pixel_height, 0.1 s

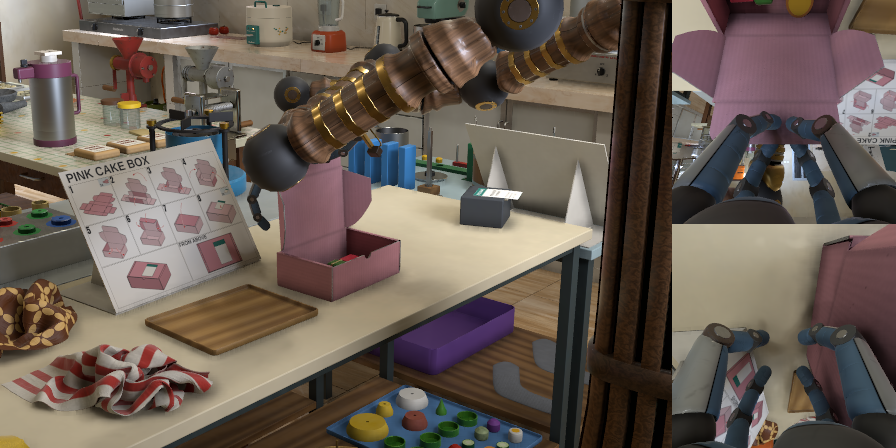R -111 632 2072, -6 98 -18, 8 -17 -98, 64, tips 0 -42 178, 41 -1 179, 0 42 178, -42 0 179. L -57 460 2034, -54 71 46, -7 50 -86, 26, tips 0 18 181, 20 1 181, -2 -28 180, -28 -1 180. Base. Camera 734, 0 29 96, 100 0 0

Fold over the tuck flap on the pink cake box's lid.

R284223102501500501501t500500500i501501500m501500501r500500500 L309152272503500504483t500491498i490499497m502502499r503502499 B500500500
